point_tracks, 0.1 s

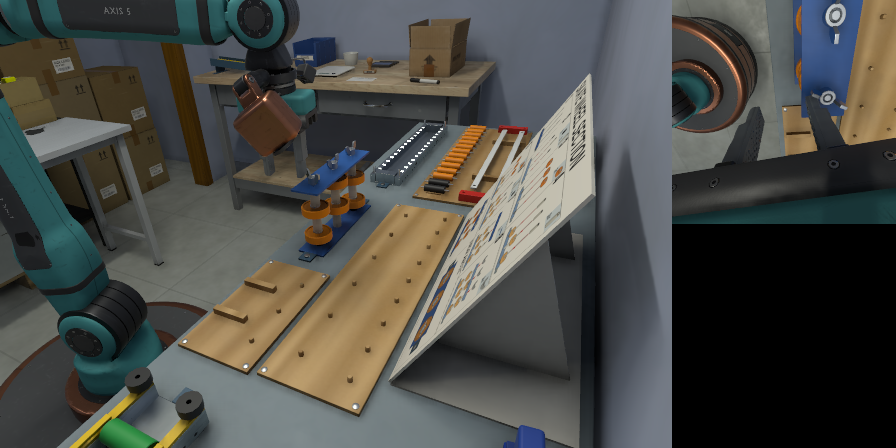R -83 -91 695, 7 87 49, 95 10 -30, 46. Camera 397, -6 -87 -49
0: (274.0, 91.7, 0.636)
1: (265.9, 165.8, 0.705)
2: (303.0, 168.1, 0.685)

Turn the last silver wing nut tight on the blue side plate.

0: (288.7, 88.5, 0.649)
1: (279.2, 161.5, 0.717)
2: (315.9, 163.7, 0.698)
